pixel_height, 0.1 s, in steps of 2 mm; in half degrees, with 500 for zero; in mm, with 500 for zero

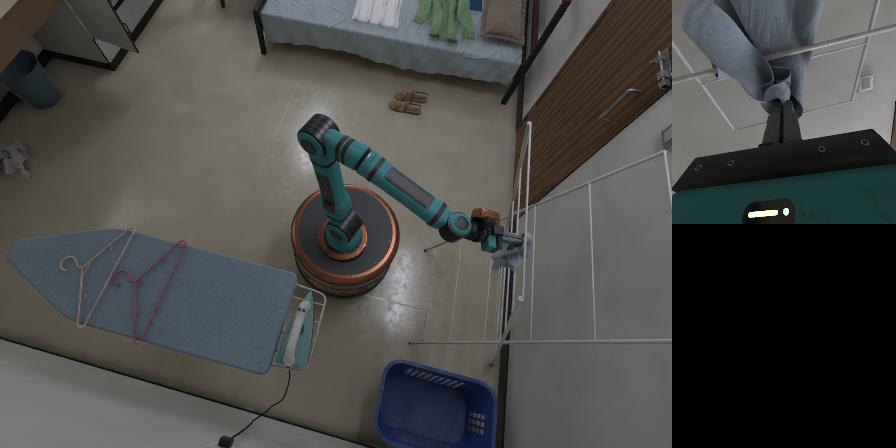R 626 1100 432, 98 18 -11, 11 0 99, 2. Camera 2223, 2 92 40, 100 -2 0

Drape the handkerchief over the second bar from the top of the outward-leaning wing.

R534243561500500500498
